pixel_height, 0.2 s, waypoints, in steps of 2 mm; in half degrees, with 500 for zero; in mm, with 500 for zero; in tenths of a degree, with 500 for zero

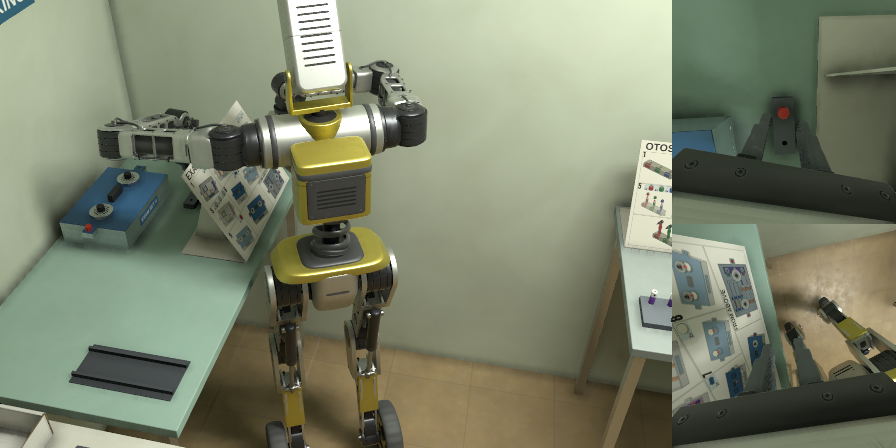R -147 1084 1750, 0 100 0, 98 0 -18, 26. L -446 1208 1836, 9 98 15, 88 0 -48, 34. Base. Camera 2105, -1 61 79, 100 1 0

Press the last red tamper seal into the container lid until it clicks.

R288152511500501500499 L196183430499499501500 B500500500
